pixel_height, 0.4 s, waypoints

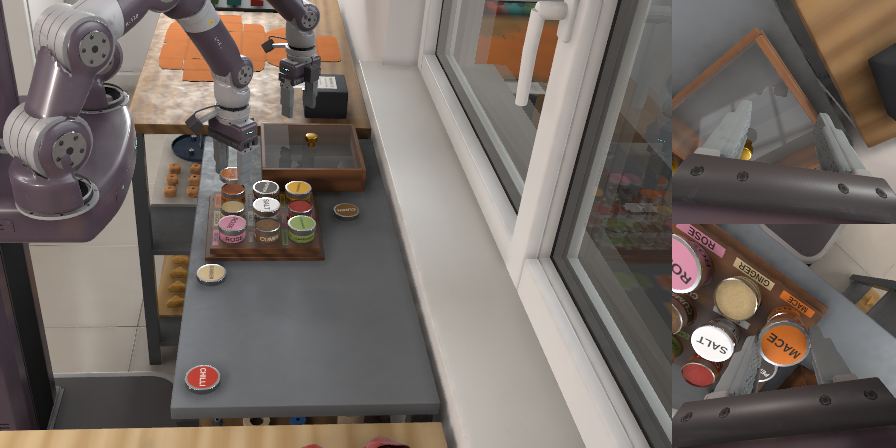R -163 798 1385, -1 100 0, -77 0 64, 54. L -40 782 1684, 0 100 0, 64 0 77, 70. Base. Camera 893, 3 55 83, 100 -6 0

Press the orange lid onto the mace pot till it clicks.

R232175085501500500490 L298106111500500500500 B500500500
